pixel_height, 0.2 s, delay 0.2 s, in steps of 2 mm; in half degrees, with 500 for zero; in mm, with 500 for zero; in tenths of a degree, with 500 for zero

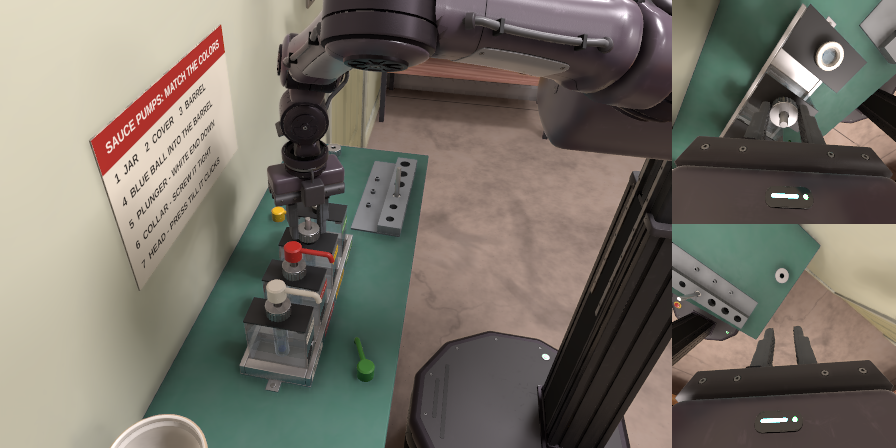R 47 442 1153, -1 100 -1, -47 1 88, 25. L -46 564 682, 0 100 1, 94 0 33, 36. Base. Camera 1434, 0 63 77, 100 0 0

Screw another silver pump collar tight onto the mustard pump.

R356047496 L308228433499595501494 B500500500
